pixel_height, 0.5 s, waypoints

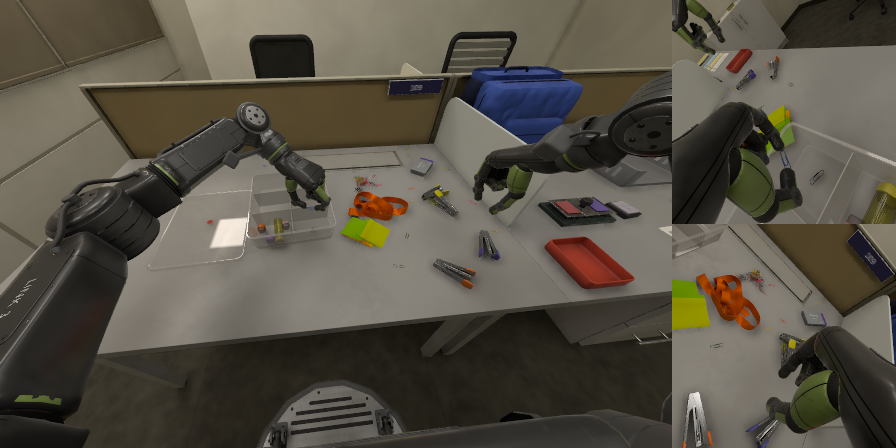R 291 280 332, 0 100 0, -27 0 96, 14, tips 15 27 124, 15 67 125, 6 44 74, -10 40 66, -21 39 60. L -59 368 405, 13 99 -6, -92 14 38, 12, tips 18 -28 106, 18 -65 108, 7 -45 64, -10 -42 57, -21 -41 52. Base. Head -6 46. Camera 441, 0 72 70, 100 0 0

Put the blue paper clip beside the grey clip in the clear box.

R486200161500500500499t500500500i500499500m500499500r500500499l500500500 L312218041500499500488t500498499i500504498m500500500r500500500l501500500 B500500500 E500500
